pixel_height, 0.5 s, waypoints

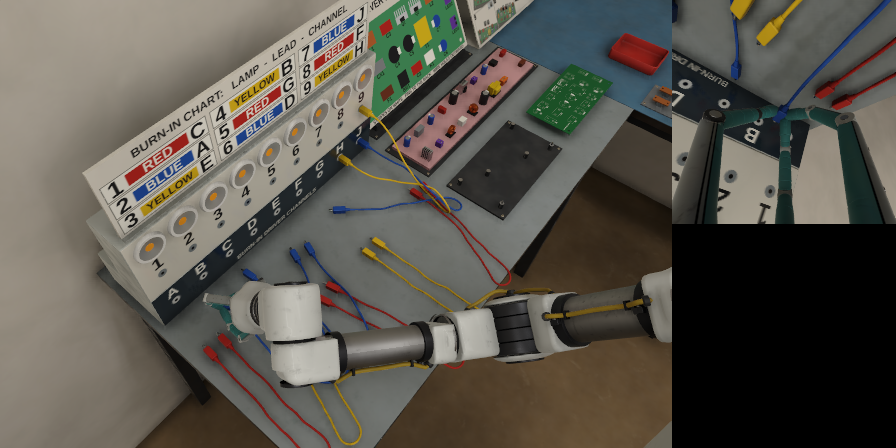R -200 895 446, -50 77 40, -63 0 -78, 7, tips 0 -15 199, 5 5 196, -5 5 197. Base. Camera 957, 1 82 58, 100 -1 0

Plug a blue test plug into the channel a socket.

R188313056498503497505t500524491i482487491m519486490 B500500500
